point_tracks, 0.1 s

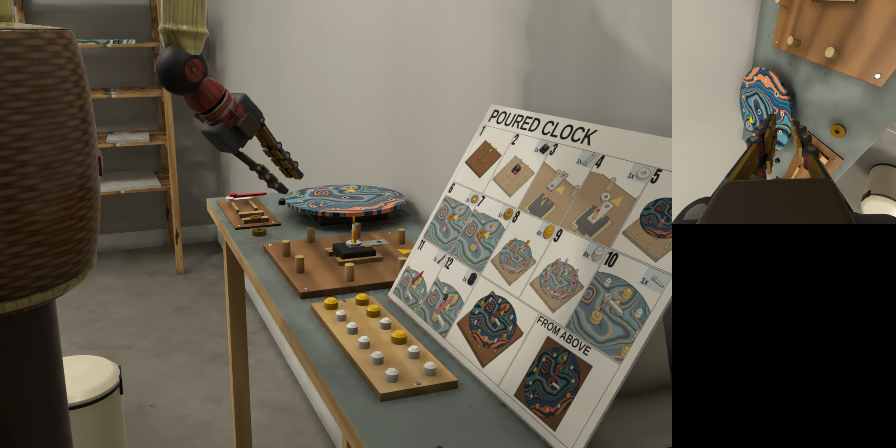R -96 -85 1288, 54 58 62, -51 80 -30, 24. Base. Camera 369, -1 -96 -27
0: (242.3, 133.5, 1.214)
1: (289.1, 167.1, 1.294)
2: (276.2, 185.9, 1.281)
base: (0.000, 0.000, 0.000)

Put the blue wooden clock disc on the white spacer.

0: (237.3, 138.3, 1.223)
1: (284.8, 167.4, 1.307)
2: (272.6, 186.8, 1.296)
